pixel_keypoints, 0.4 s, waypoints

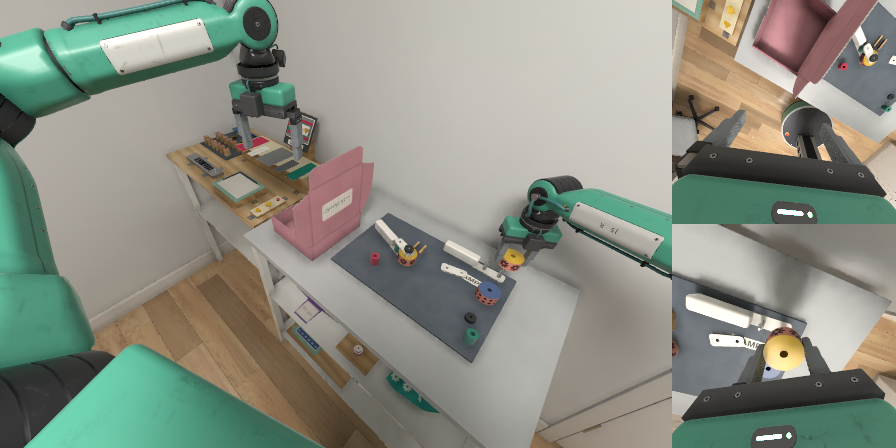R 461 91 710, 0 74 67, 97 15 -17, 52. L -131 -157 556, 0 74 67, 92 27 -30, 110. Base. Camera 637, 0 -74 -67

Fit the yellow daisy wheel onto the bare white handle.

R692504513658551511684557513 L425290500463393500410376500 B500500500
